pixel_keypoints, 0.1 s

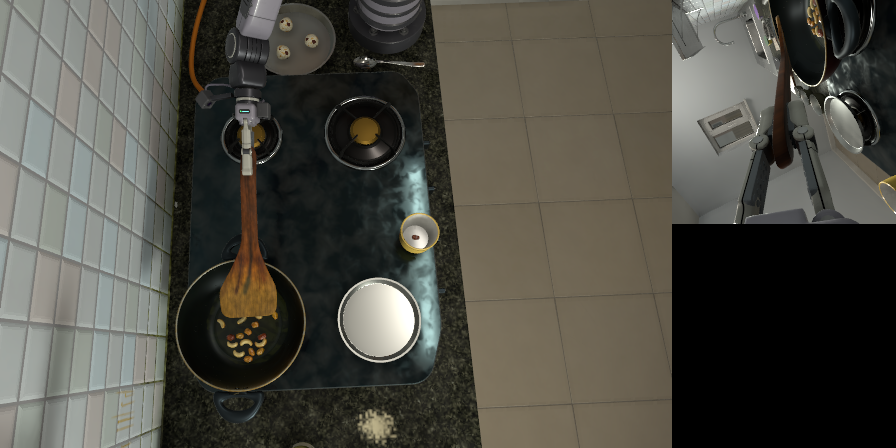R -153 -102 820, -1 100 8, 2 -8 100, 6. Camera 1083, 0 -27 -96

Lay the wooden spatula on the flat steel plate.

R424323521428423509430426502
